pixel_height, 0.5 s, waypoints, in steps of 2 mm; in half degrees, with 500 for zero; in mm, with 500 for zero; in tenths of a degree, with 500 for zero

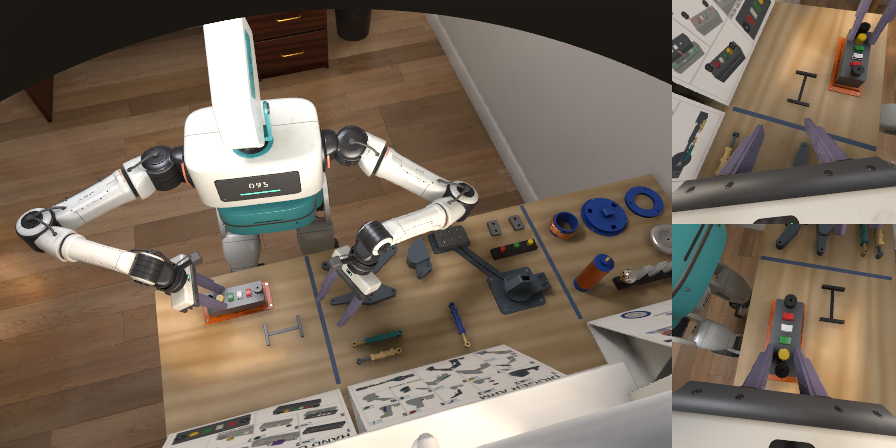R -324 1241 506, 41 90 10, 24 0 -97, 38. L -29 1211 462, -39 87 -31, -62 0 78, 75. Base. Camera 2062, -1 86 51, 100 2 0

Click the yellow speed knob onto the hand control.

R202308430500500500500 L331308426 B500500500
